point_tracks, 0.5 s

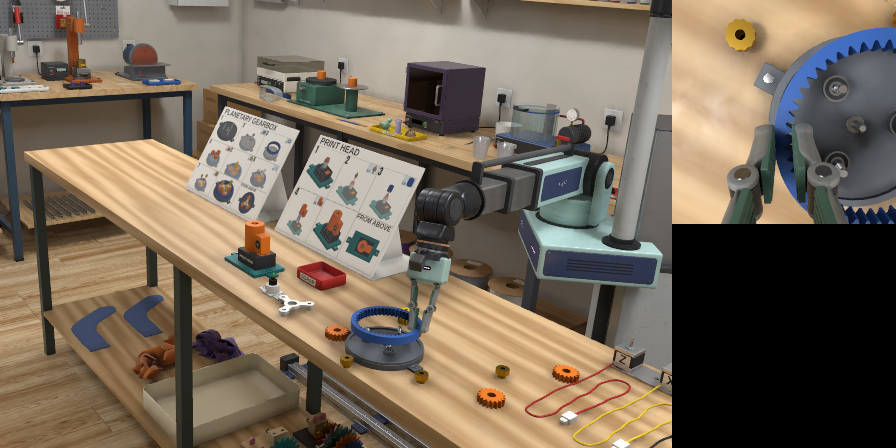R 160 192 1439, -17 98 1, -93 -17 34, 11. Base. Camera 707, 5 -95 -32
0: (428.9, 261.4, 1.438)
1: (425.9, 324.4, 1.433)
2: (410.3, 321.0, 1.444)
base: (0.000, 0.000, 0.000)

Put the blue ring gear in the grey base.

0: (427.6, 275.0, 1.447)
1: (421.8, 337.1, 1.444)
2: (411.8, 334.8, 1.451)
